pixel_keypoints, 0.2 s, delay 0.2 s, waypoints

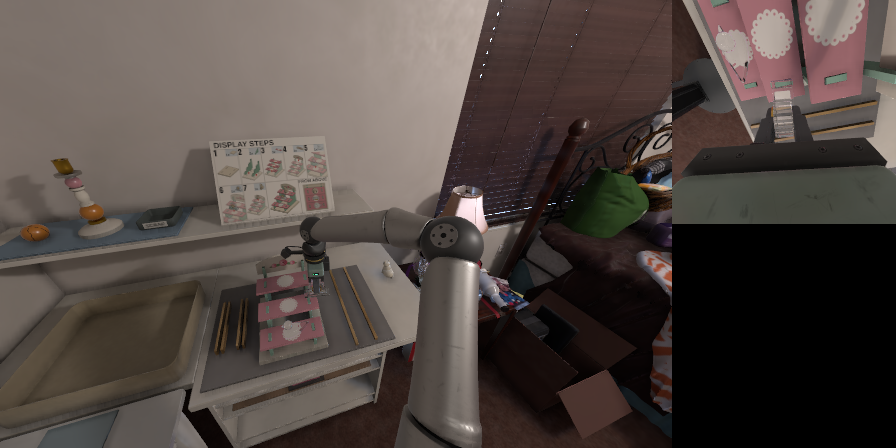R -66 210 753, 0 86 50, -13 -50 86, 22. Camera 744, 0 -86 -51

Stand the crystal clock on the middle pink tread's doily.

R448557479452605486452595475
